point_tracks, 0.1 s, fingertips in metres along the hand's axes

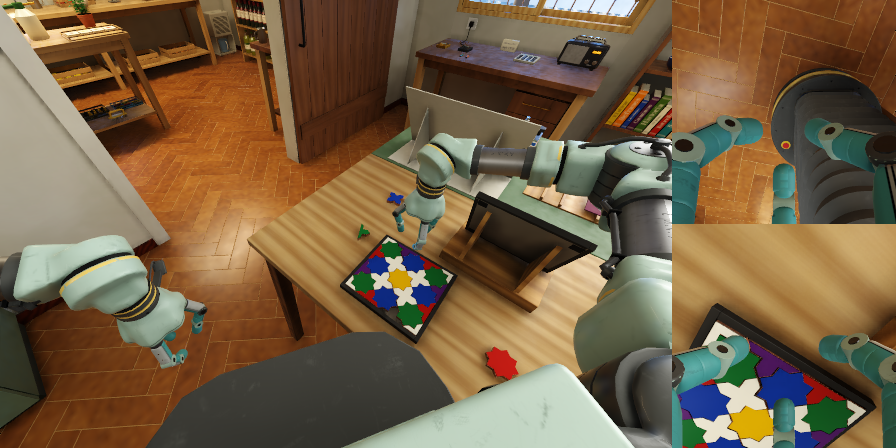R 211 27 703, 0 68 73, 82 42 -39, 59, tips 0 -38 146, 33 19 147, -33 19 146. L -295 219 501, 0 68 74, 68 -54 49, 37, tips 0 26 147, 23 -13 147, -23 -13 147. Base. Head -17 47. Camera 603, 0 -68 -74
0: (425.0, 199.6, 0.615)
1: (400.1, 226.6, 0.719)
2: (427.8, 239.6, 0.688)
3 thumb: (0.000, -0.038, 0.146)
4 index: (0.033, 0.019, 0.147)
5 middle: (-0.033, 0.019, 0.146)
10: (148.3, 310.6, 0.413)
11: (195.2, 326.6, 0.515)
12: (166.1, 349.0, 0.487)
13 thumb: (0.000, 0.026, 0.147)
14 index: (0.023, -0.013, 0.147)
15 middle: (-0.023, -0.013, 0.147)
base: (0.000, 0.000, 0.000)
head: (-0.301, 0.823)

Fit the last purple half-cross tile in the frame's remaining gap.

0: (445.3, 181.6, 0.645)
1: (422.2, 207.1, 0.756)
2: (442.5, 224.7, 0.710)
3 thumb: (0.000, -0.037, 0.146)
4 index: (0.033, 0.019, 0.146)
10: (148.4, 310.4, 0.413)
11: (195.2, 326.6, 0.515)
12: (166.4, 348.8, 0.487)
14 index: (0.024, -0.014, 0.147)
